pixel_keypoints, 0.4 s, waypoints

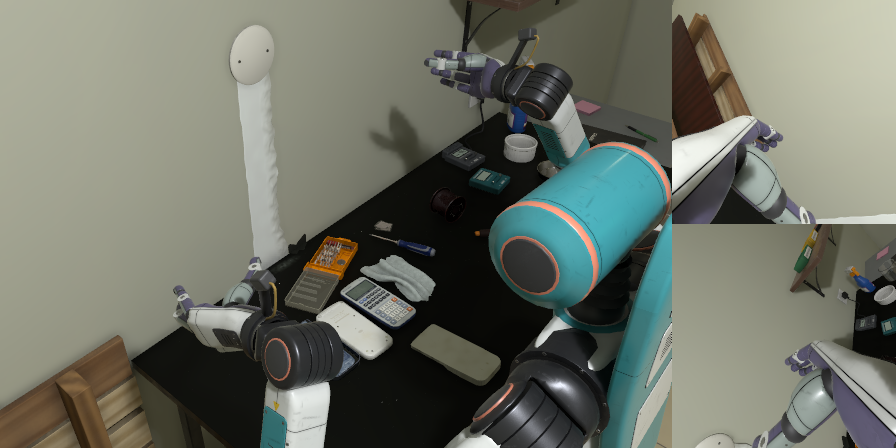R 182 -301 1204, -96 -19 18, 24 -32 92, 93, tips 15 -10 122, 21 103 119, 4 105 123, -13 105 119, -28 101 98. L -165 78 916, -13 -51 85, 93 -37 -8, 93, tips 15 10 122, 21 -103 119, 4 -105 123, -13 -106 119, -28 -101 98. Camera 959, -1 -81 -59

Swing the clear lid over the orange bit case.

L379666500415562500348602500t546462495i502484491m500485496r499491496l498498499
